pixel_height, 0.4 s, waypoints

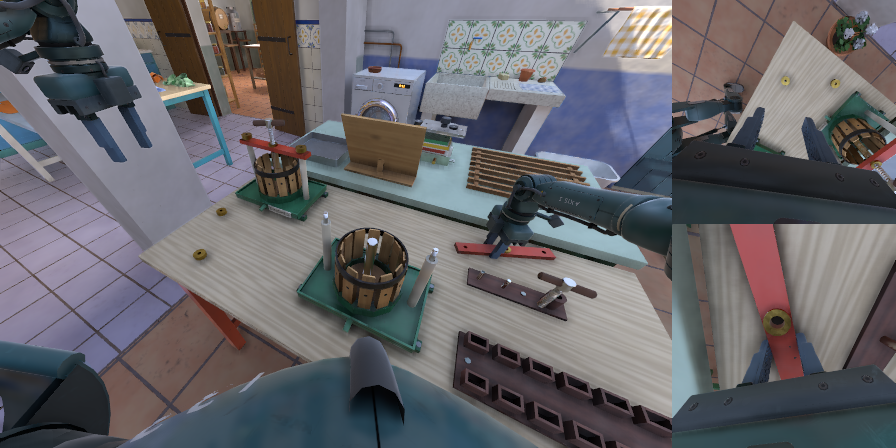R 453 497 428, 0 100 -1, -9 -1 -100, 34. L -386 182 406, -1 100 -2, 13 2 99, 53. Base. Head 7 43. Camera 509, 0 68 73, 100 0 0

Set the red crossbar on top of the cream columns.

R491247017500500500466 L130147327 B500500500
